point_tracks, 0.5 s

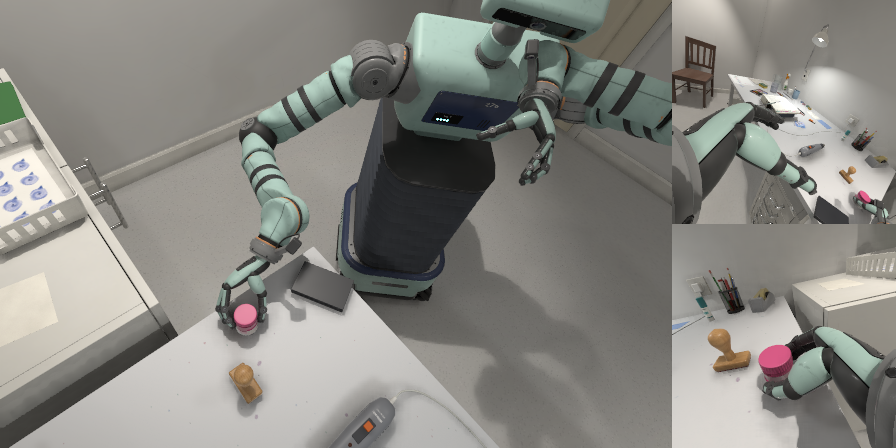R -164 173 705, 13 99 2, -96 13 -24, 37, tips 13 14 105, 18 63 106, 3 64 106. L 267 -110 617, -83 56 -1, -50 -73 47, 81, tips 13 10 103, 18 -89 104, 3 -89 105. Camera 719, 13 -57 -81
0: (236.0, 252.9, 0.703)
1: (260.6, 315.4, 0.712)
2: (228.6, 321.3, 0.698)
3: (0.013, 0.014, 0.105)
4: (0.018, 0.063, 0.106)
5: (0.003, 0.064, 0.106)
10: (565.3, 112.1, 0.618)
11: (481.8, 134.3, 0.641)
12: (526.0, 175.4, 0.594)
13: (0.013, 0.010, 0.103)
14: (0.018, -0.089, 0.104)
15: (0.003, -0.089, 0.105)

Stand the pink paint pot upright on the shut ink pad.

0: (236.0, 252.9, 0.703)
1: (255.2, 316.4, 0.709)
2: (234.3, 320.2, 0.700)
3: (0.017, 0.056, 0.088)
4: (0.017, 0.035, 0.096)
5: (0.004, 0.047, 0.100)
10: (565.3, 112.3, 0.618)
11: (481.8, 134.4, 0.641)
12: (526.0, 175.5, 0.594)
